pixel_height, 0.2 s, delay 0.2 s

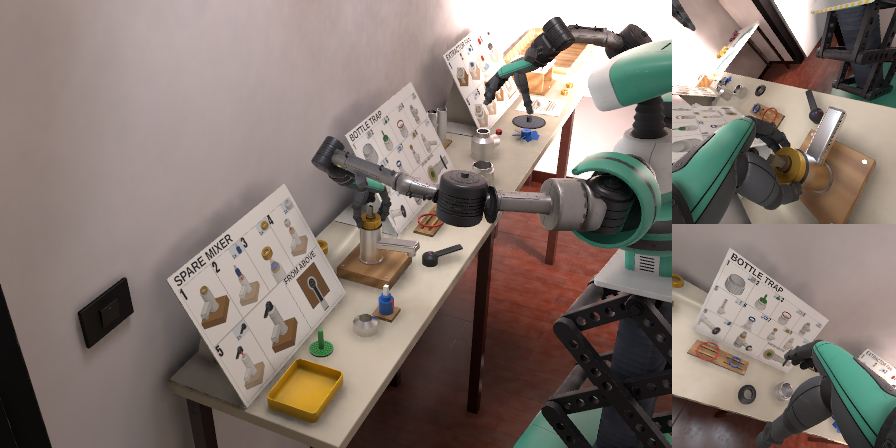R 411 748 1821, 0 100 0, -78 0 62, 96, tips 15 -12 123, 21 106 124, 4 106 125, -13 107 122, -28 104 102. L 50 927 1578, -1 100 1, -83 0 -56, 45, tips 15 -17 125, 23 -78 126, 6 -77 125, -10 -40 66, -21 -39 60. Camera 1071, -2 51 86, 100 3 0

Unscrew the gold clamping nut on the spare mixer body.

R508104324500500500500 L369218145499459500482t502484497i499509498m500509498r500500495l501499496
